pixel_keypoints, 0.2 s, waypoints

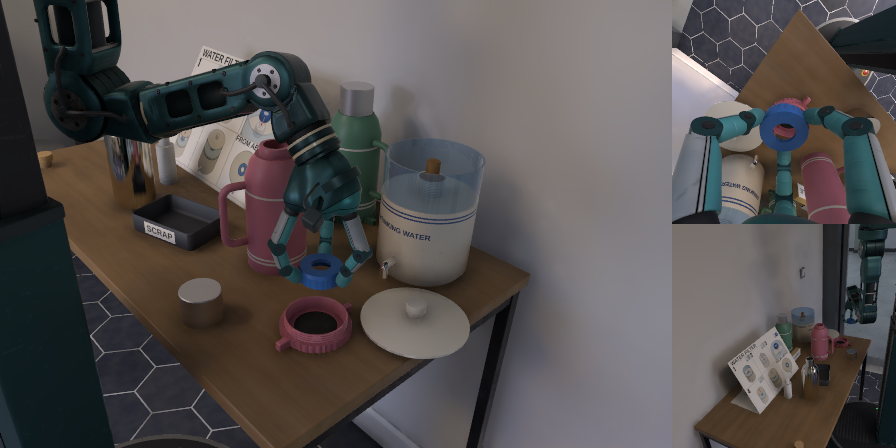R -19 56 729, -4 87 49, -81 -31 50, 52, tips 0 -34 152, 30 17 152, -29 17 152. Base. Camera 571, 4 -87 -48

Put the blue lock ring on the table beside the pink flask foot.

R466503483480638486449610481t500525490i470482484m531482484 B500500500
